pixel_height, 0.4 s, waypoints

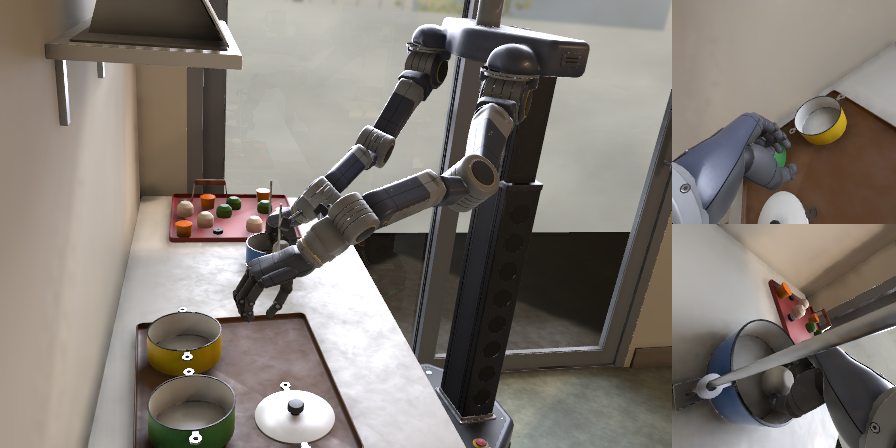R -84 669 1474, 4 96 27, -82 -12 56, 25, tips 14 19 125, 15 73 126, 6 45 62, -10 43 56, -22 42 50. L -87 562 965, -18 98 1, 96 18 22, 24, tips 15 -27 124, 21 -66 125, 4 -66 125, -13 -67 121, -28 -69 109. Base. Camera 706, 3 37 93, 100 -9 0

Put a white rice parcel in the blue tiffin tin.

R280246036498500500506t500495500i500505500m500500501r500499500l500500500 L259309144500500500501t500500500i500499500m500500500l500499500 B500499500
